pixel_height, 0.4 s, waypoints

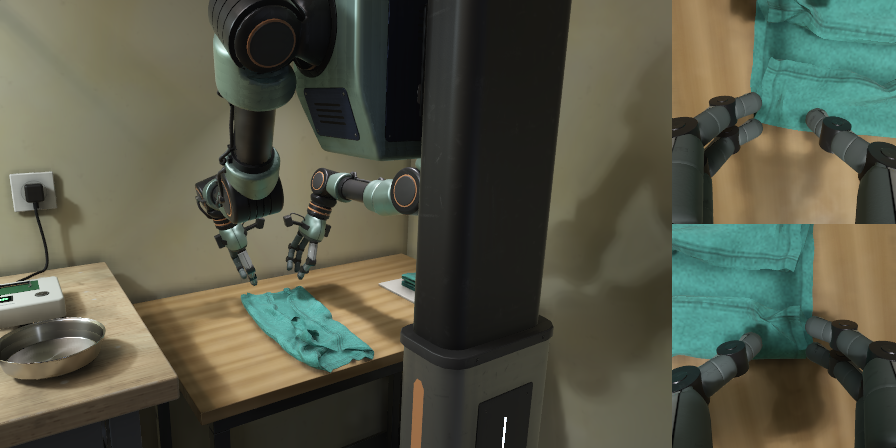R -94 443 1300, -34 94 -6, -42 -10 90, 34, tips 0 -26 145, 12 24 147, -12 25 147. L -208 441 1243, 27 93 23, 42 10 -90, 34, tips 0 26 145, 12 -25 146, -12 -25 147. Base. Camera 520, 0 24 97, 100 -1 0

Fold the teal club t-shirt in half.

R298287027501503500501t500500500i500500500m500500500 L254292028501503501499t500500501i500500499m500500499
